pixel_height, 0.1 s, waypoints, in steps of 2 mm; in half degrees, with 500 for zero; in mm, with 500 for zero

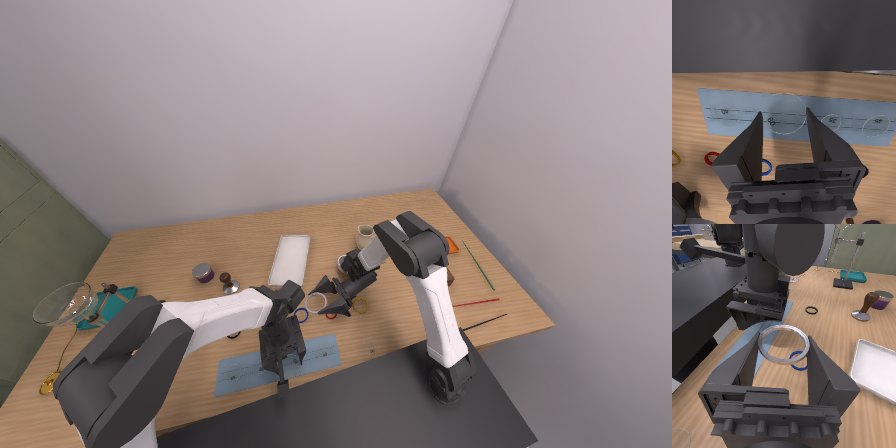R -58 629 309, -84 26 -48, -48 7 87, 64. L -126 697 160, 5 99 -10, -93 1 -37, 59. Camera 1510, 0 70 71, 100 0 0

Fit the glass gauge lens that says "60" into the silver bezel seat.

R315301440500500500490 L283353426500488498497
